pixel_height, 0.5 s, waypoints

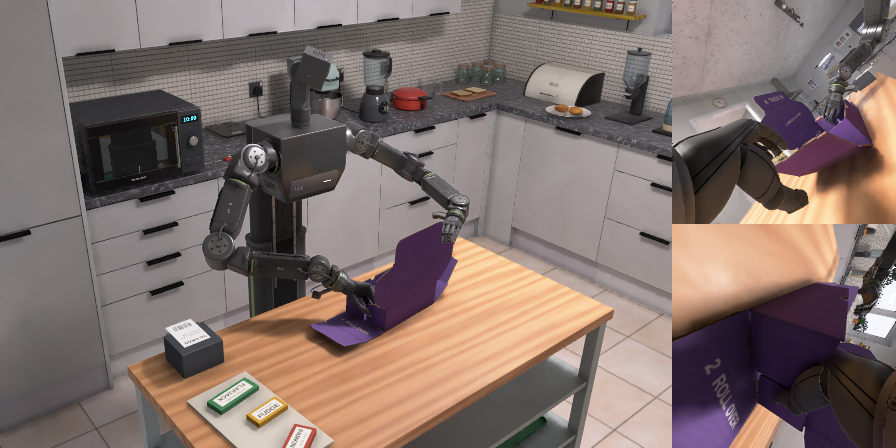R 115 1069 1674, 51 56 -65, 72 14 68, 0, tips 12 33 104, 17 43 105, 2 41 104, -10 41 102, -24 39 92. L 362 998 1974, -23 74 -63, 26 67 70, 54, tips 13 -6 104, 18 -72 105, 3 -73 105, -11 -73 102, -22 -72 93. Base. Camera 1107, 1 42 91, 100 -1 0

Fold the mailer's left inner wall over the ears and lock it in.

R369315032500500500500t507534478i500477487m502492496r500498499l500500500 L432262071490513505488t500494500i500505500m500505500r500505500l499502499
